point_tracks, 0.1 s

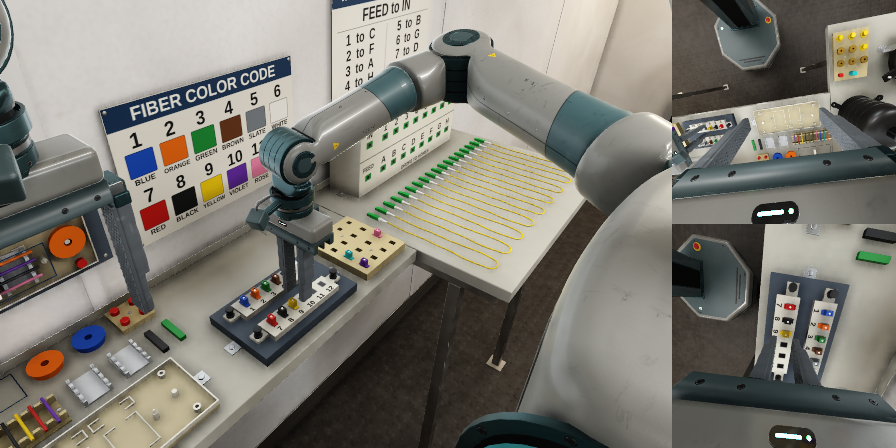R -68 114 827, 0 83 56, -77 -36 53, 27. L -232 100 403, 0 83 56, -65 43 -62, 128. Base. Camera 627, 0 -83 -56
0: (293.4, 231.9, 0.759)
1: (306.6, 293.0, 0.814)
2: (287.1, 281.4, 0.839)
10: (11.8, 224.2, 0.335)
11: (-31.9, 395.0, 0.357)
12: (144.0, 293.9, 0.449)
base: (0.000, 0.000, 0.000)

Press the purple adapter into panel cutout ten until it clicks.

0: (320.7, 214.0, 0.790)
1: (331.7, 274.1, 0.845)
2: (312.2, 263.5, 0.870)
10: (13.1, 223.6, 0.336)
11: (-31.2, 394.3, 0.357)
12: (144.7, 293.6, 0.450)
